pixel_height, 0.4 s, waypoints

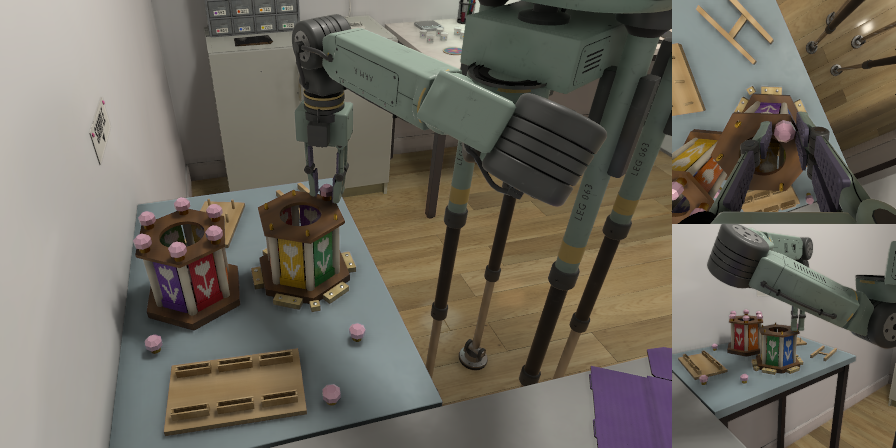R -20 457 743, 0 100 0, 97 0 -23, 31. Base. Camera 617, 0 59 81, 100 1 0

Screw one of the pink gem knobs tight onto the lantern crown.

R325186159500386500500 B500500500
